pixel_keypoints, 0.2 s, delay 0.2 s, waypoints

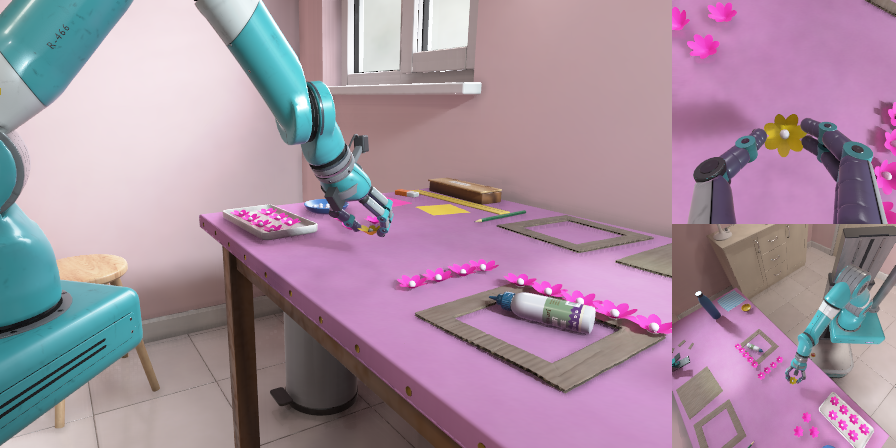R 51 2 792, 40 63 66, 85 1 -52, 31, tips 0 -23 122, 10 22 123, -10 22 123. Camera 252, 0 -97 -25

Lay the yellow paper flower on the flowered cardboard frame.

R512418439528501445557501447t500500499i500499500m500499500
